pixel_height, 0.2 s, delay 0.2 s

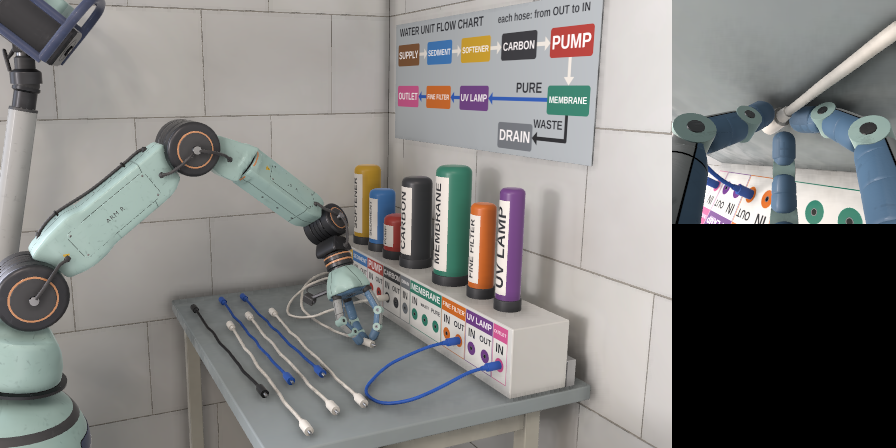R 57 506 1337, 32 85 -42, 73 6 68, 15, tips 0 -17 147, 10 8 144, -14 8 147. Base. Camera 523, 0 20 98, 100 0 0

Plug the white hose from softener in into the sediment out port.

R364341005499500500485t500514493i489492494m518489489 B500500500
